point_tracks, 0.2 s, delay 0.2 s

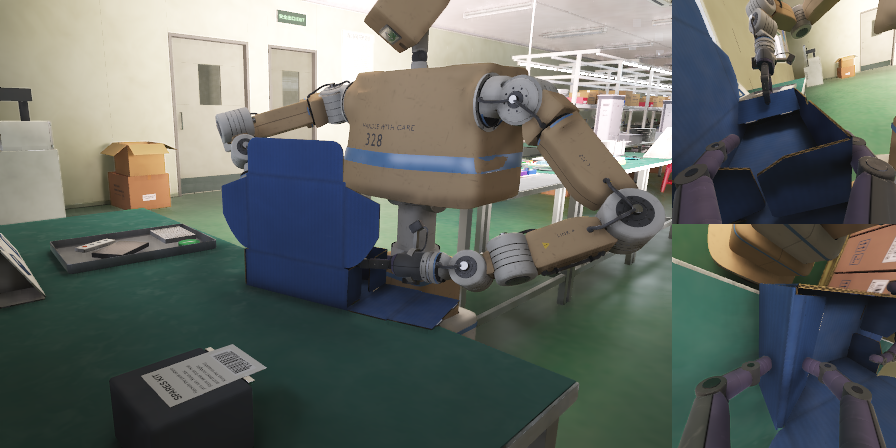R -138 53 1062, 31 94 -17, 79 -35 -51, 33, tips 0 -21 143, 0 28 145. L 50 74 982, -82 -5 57, 57 1 82, 112, tips 0 69 146, 0 -60 146. Base. Camera 1159, 1 -97 -23
0: (258.2, 197.1, 1.082)
1: (264.9, 250.7, 1.076)
2: (281.8, 243.1, 1.049)
3: (0.000, -0.021, 0.143)
4: (0.000, 0.028, 0.145)
10: (411.9, 264.2, 0.914)
11: (375.2, 257.2, 1.036)
12: (341.1, 260.2, 0.928)
13: (0.000, 0.069, 0.146)
14: (0.000, -0.060, 0.146)
base: (0.000, 0.000, 0.000)

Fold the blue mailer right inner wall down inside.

0: (272.6, 204.2, 1.069)
1: (268.0, 257.8, 1.079)
2: (285.2, 257.0, 1.054)
3: (0.000, -0.022, 0.144)
4: (0.000, 0.024, 0.145)
10: (411.5, 267.5, 0.915)
11: (373.1, 259.1, 1.032)
12: (342.9, 264.0, 0.936)
13: (0.000, 0.067, 0.147)
14: (0.000, -0.055, 0.147)
